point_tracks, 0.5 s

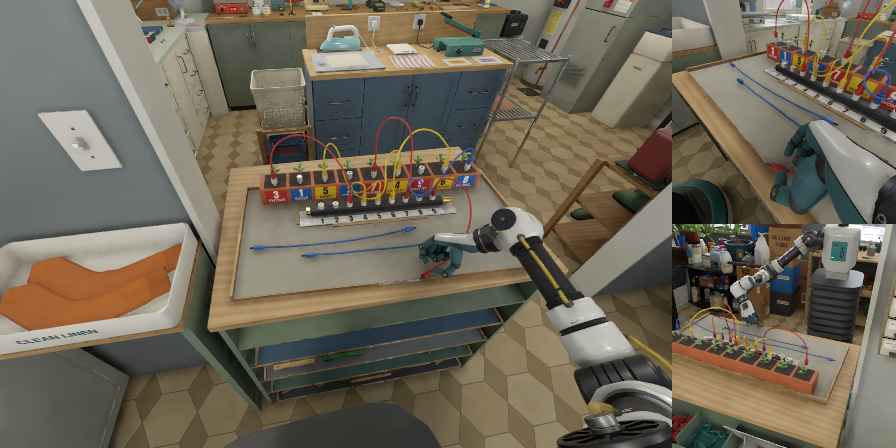R 242 116 728, -41 83 38, -57 -55 61, 11, tips 17 29 107, 17 66 108, 7 44 74, -10 40 66, -22 39 60. Base. Head -13 45. Camera 644, 0 -69 -72
0: (455.4, 229.8, 0.683)
1: (433.6, 272.1, 0.718)
2: (424.4, 264.2, 0.737)
3: (0.017, 0.029, 0.107)
4: (0.017, 0.066, 0.108)
5: (0.007, 0.044, 0.074)
6: (-0.010, 0.040, 0.066)
7: (-0.022, 0.039, 0.060)
base: (0.000, 0.000, 0.000)
head: (-0.227, 0.785)

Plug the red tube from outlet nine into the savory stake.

0: (452.1, 237.1, 0.697)
1: (430.2, 278.3, 0.731)
2: (421.1, 270.3, 0.750)
6: (-0.010, 0.041, 0.066)
7: (-0.021, 0.039, 0.059)
head: (-0.229, 0.785)
